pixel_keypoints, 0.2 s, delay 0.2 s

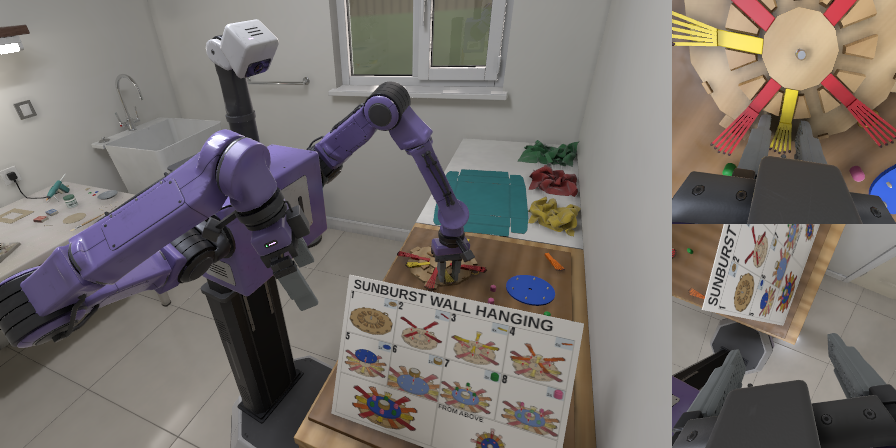R -49 84 613, 39 77 51, 11 51 -85, 94. L 328 151 1148, 9 85 52, 99 -11 1, 30. Base. Camera 791, -9 -85 -52

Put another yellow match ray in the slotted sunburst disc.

R432490500 L615517485621567486604570486 B500500500
